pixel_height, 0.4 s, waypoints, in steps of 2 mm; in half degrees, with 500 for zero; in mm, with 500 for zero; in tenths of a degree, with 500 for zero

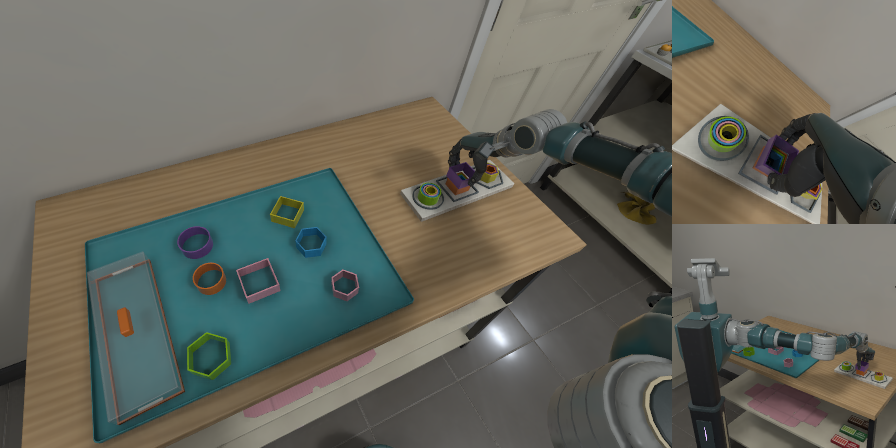R 332 603 614, 0 100 0, -43 0 90, 48, tips 15 14 125, 24 77 125, 7 77 126, -10 43 56, -22 41 51. Base. Camera 1493, 2 80 60, 100 -3 0

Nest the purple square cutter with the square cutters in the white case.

R461174440500500500486t501511499i499494499m500494499r500500500l500500500 B500500500
